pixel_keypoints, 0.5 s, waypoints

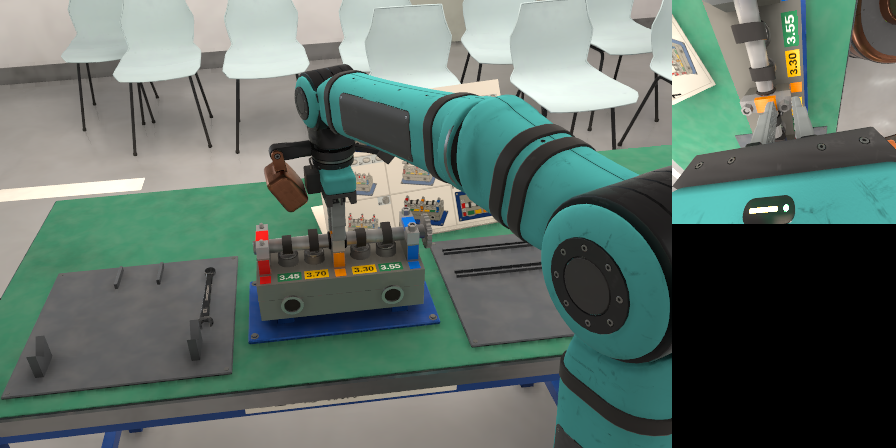R 2 6 1009, 5 85 53, 20 51 -84, 22. Camera 1500, -5 -85 -53

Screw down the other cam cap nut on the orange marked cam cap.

R496406500488501491512508510
